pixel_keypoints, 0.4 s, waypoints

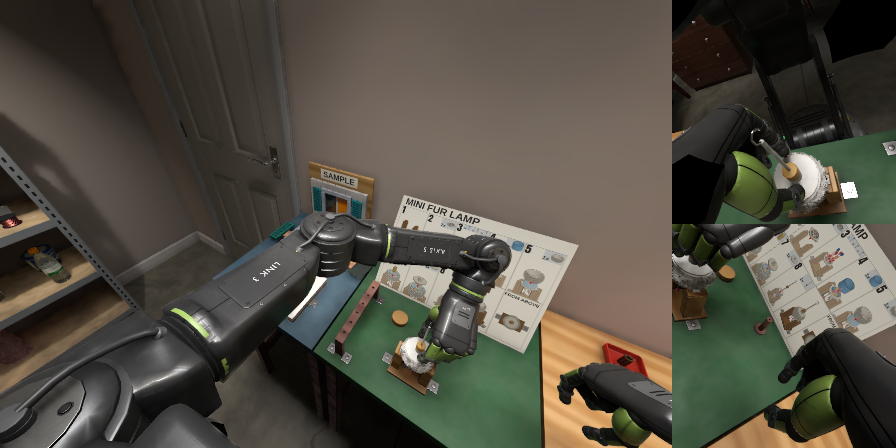R 378 295 367, 0 80 60, -8 -60 80, 15, tips 15 26 124, 15 68 125, 7 44 74, -10 40 66, -22 39 59. L 179 249 486, -25 71 65, 31 -58 75, 20, tips 15 -22 124, 15 -71 126, 6 -43 74, -10 -40 66, -21 -40 59. Base. Camera 633, 0 -79 -61

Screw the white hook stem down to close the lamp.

R799736500749799505731764495t500500500i500500500m500499500r500501499l500500500 L612619551579666498591688510t500500500i500500500m500499499r500500500l499500500
